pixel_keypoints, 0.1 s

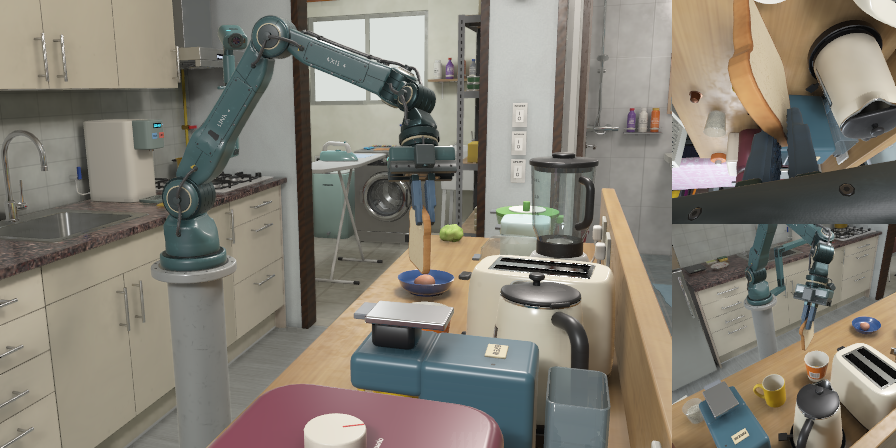R 148 -11 1088, 3 95 -31, 100 -2 4, 8. Camera 483, -2 -98 -20

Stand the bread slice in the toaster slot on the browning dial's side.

R603374493607475497625473503
